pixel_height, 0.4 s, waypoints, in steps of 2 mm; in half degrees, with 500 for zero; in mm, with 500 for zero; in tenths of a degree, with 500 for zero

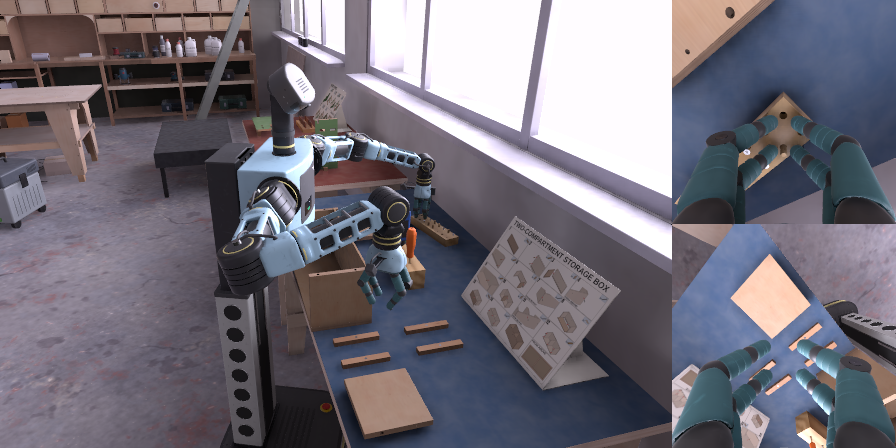R 104 616 914, 0 100 1, -89 0 47, 26, tips 18 -21 130, 19 21 131, -19 21 131, -19 -21 131. L 349 838 1849, 1 100 0, 34 -1 94, 12, tips 18 15 131, 19 -14 131, -19 -14 131, -19 15 131. Base. Camera 1735, 0 43 90, 100 1 0

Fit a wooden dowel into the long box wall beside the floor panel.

R383296559500500500501i500500500m500500500r500500500 L420213448500500500504t500501500i500498500m500499500r500501500 B500500500
